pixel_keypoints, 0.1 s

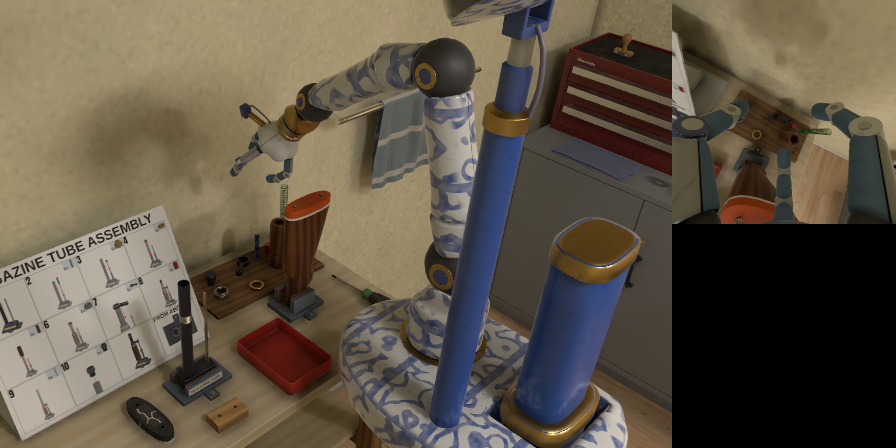R -174 -127 1596, -54 41 74, 68 -31 66, 77, tips 0 -52 147, 38 22 147, -38 22 147. Base. Camera 1095, 7 -84 -54

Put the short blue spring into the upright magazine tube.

R443373512406426515431408507t500508500i489494500m511494500 B500500500
